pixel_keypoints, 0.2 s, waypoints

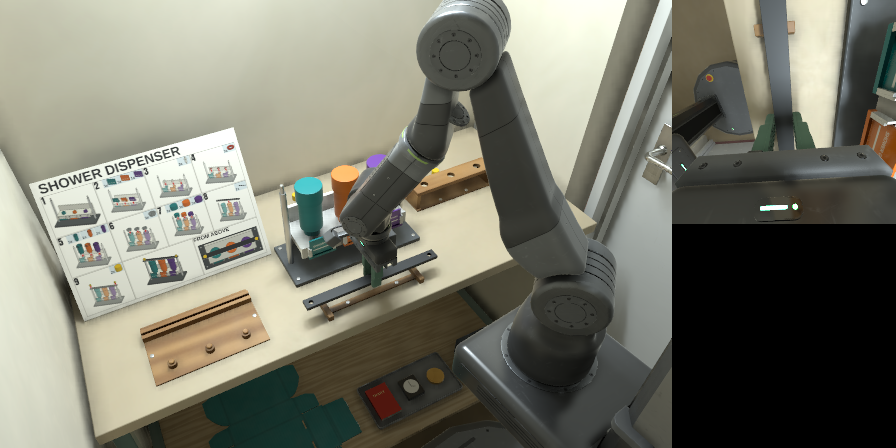R 76 109 1147, 3 74 67, -45 -59 67, 23. Base. Camera 907, -3 -74 -67

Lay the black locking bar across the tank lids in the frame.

R531435464532509474527500461 B501501500
